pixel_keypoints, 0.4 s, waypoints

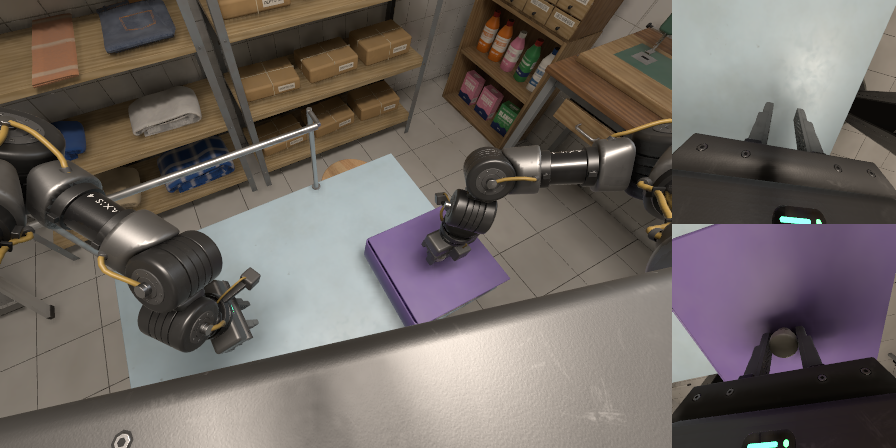R 251 79 753, 0 50 87, 90 -37 21, 33. L -176 180 607, 16 27 95, 50 81 -31, 30. Base. Head -12 60. Camera 797, 0 -50 -87

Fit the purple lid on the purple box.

R615514503591553503606542501 L379635500 B500500500 E499500
